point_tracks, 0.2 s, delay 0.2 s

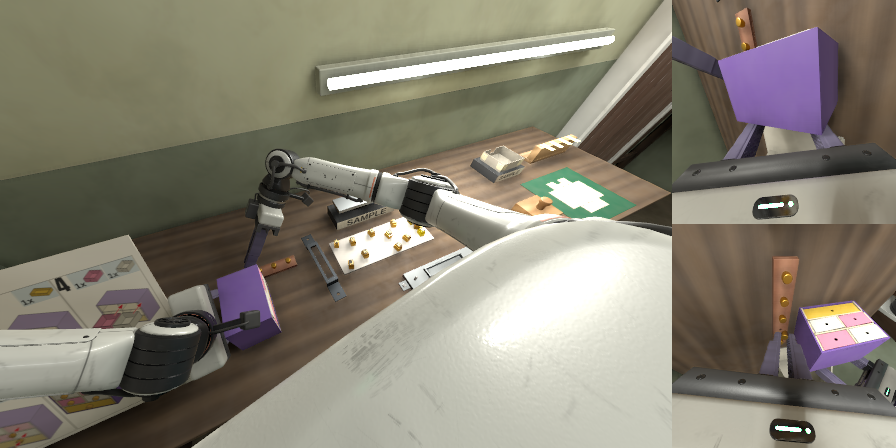R -216 94 567, -40 86 31, 34 46 -82, 12. L -249 195 497, -22 20 96, 36 93 -10, 70. Base. Camera 553, 0 -65 -76
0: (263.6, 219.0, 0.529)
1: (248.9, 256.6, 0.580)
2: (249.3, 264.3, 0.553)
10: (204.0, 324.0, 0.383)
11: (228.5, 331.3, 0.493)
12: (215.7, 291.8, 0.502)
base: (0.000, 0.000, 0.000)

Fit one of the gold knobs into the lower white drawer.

0: (277.7, 215.9, 0.540)
1: (260.1, 253.6, 0.585)
2: (256.6, 256.7, 0.566)
10: (204.0, 324.1, 0.383)
11: (228.5, 331.3, 0.493)
12: (215.7, 291.9, 0.502)
